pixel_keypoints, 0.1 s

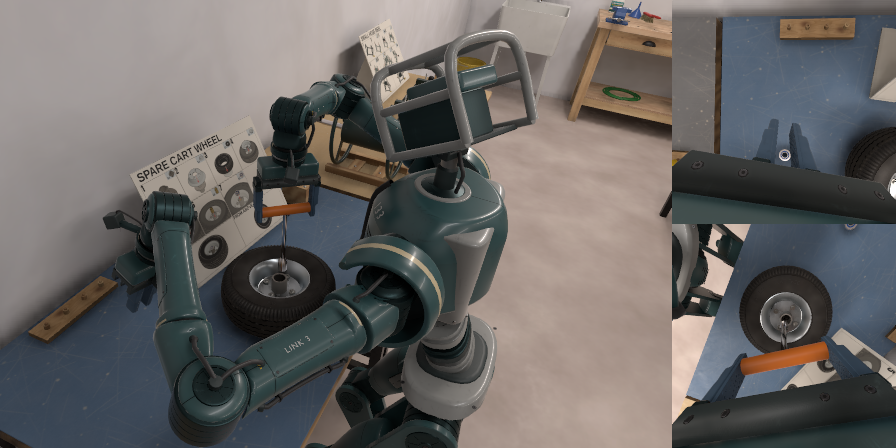R -102 -24 1058, -10 82 56, -93 12 -35, 100. L -341 133 906, -42 72 55, 52 -31 79, 17. Base. Camera 844, 10 -82 -56

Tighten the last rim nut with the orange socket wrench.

R454399505471464518430491492 B500500500
